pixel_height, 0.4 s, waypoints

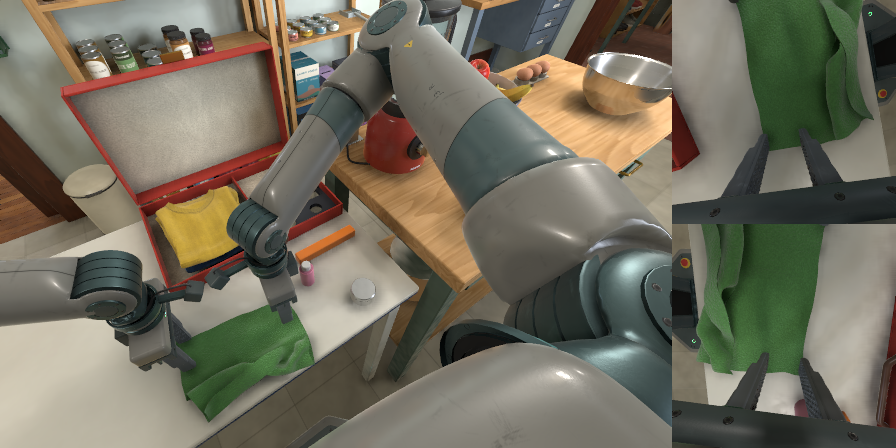R -113 603 284, 0 100 0, -44 0 90, 46. L -290 603 192, 0 100 0, 44 0 -90, 46. Base. Camera 624, 0 76 65, 100 0 0

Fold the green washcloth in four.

R282307011501500500500 L186352011500500500500 B500500500
